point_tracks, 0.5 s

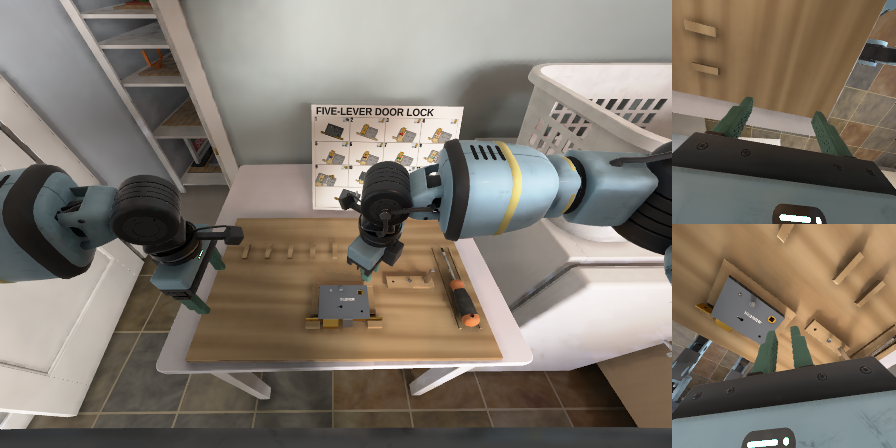R 71 97 495, 0 67 74, 63 -57 52, 20. L -245 120 467, 0 67 75, 0 75 -67, 83. Base. Head 0 48. Camera 1277, 0 -67 -74
0: (377.0, 232.5, 0.406)
1: (363.8, 276.3, 0.484)
2: (374.5, 263.4, 0.505)
10: (180.5, 248.6, 0.377)
11: (200.1, 310.6, 0.433)
12: (218.4, 262.1, 0.501)
base: (0.000, 0.000, 0.000)
head: (-0.001, 0.838)

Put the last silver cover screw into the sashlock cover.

0: (402.6, 229.5, 0.411)
1: (394.5, 275.1, 0.487)
2: (386.3, 259.3, 0.513)
10: (180.7, 248.8, 0.378)
11: (200.2, 310.8, 0.433)
12: (218.5, 262.4, 0.501)
head: (0.000, 0.838)
